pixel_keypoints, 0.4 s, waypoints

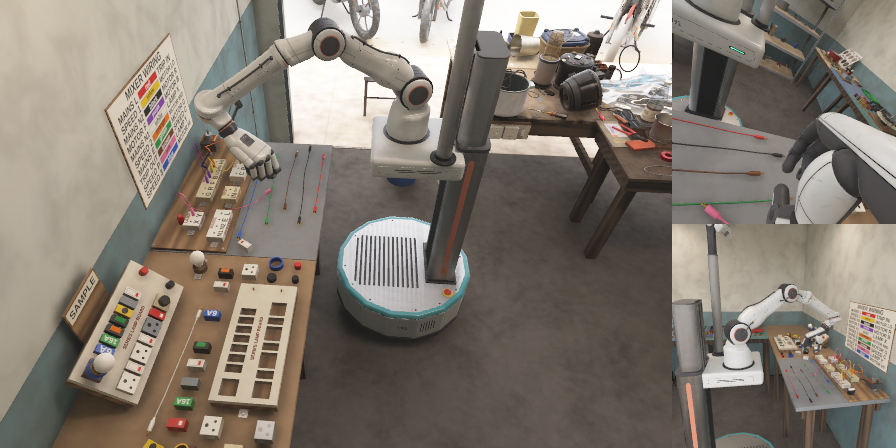R -252 -165 1565, 5 66 75, 88 32 -35, 8, tips 24 46 155, 25 88 157, 8 61 105, -14 57 94, -30 55 84. Base. Camera 1132, 0 -71 -71

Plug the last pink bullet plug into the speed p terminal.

R419395524425429527429431529t500500500i500500500m500500500r500500500l500501499 B500500500
